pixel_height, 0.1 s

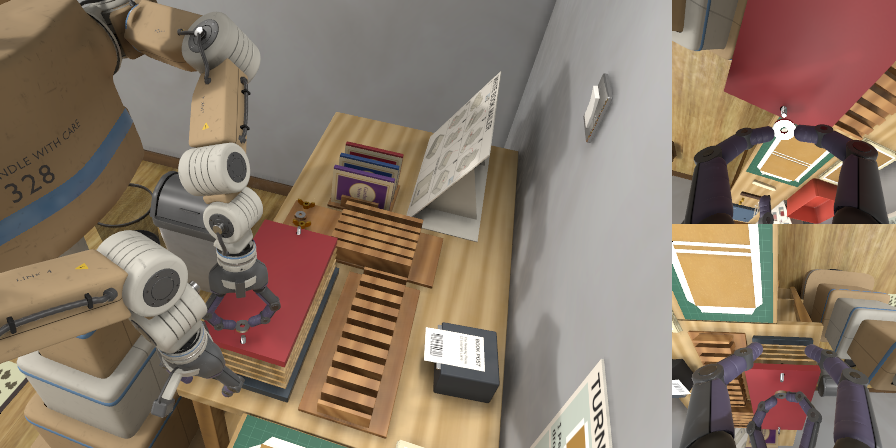R -151 714 381, 4 99 16, -96 0 29, 49, tips 0 -33 146, 0 33 147. L -114 742 502, 1 99 -15, 97 3 23, 19, tips 0 18 130, 0 -18 131. Base. Camera 914, 4 69 72, 100 -6 0

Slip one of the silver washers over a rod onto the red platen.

R205382200500500500501t500500500i500500500 L241327170500500501485t500492496i500512494
